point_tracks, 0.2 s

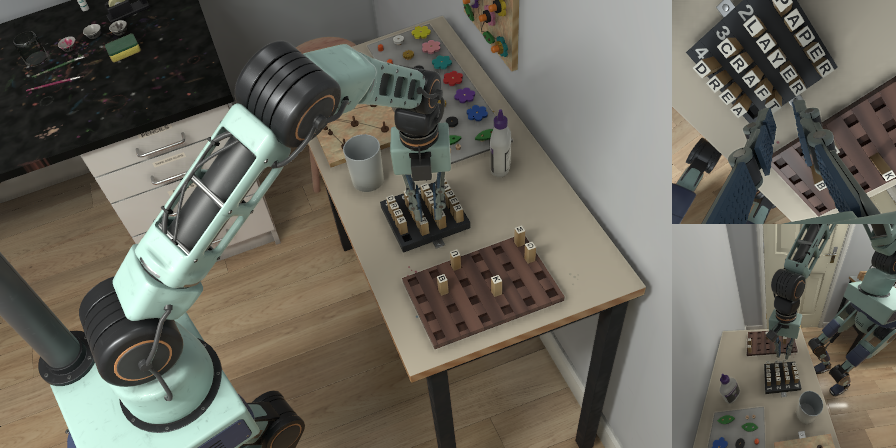R 166 -29 1338, 17 63 76, 98 -6 -17, 22. Base. Camera 1126, -17 -62 -76
0: (421.4, 161.3, 1.247)
1: (415.0, 207.8, 1.342)
2: (438.4, 206.4, 1.334)
base: (0.000, 0.000, 0.000)

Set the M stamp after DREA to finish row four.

0: (459.7, 163.9, 1.230)
1: (451.2, 206.6, 1.330)
2: (473.1, 213.3, 1.312)
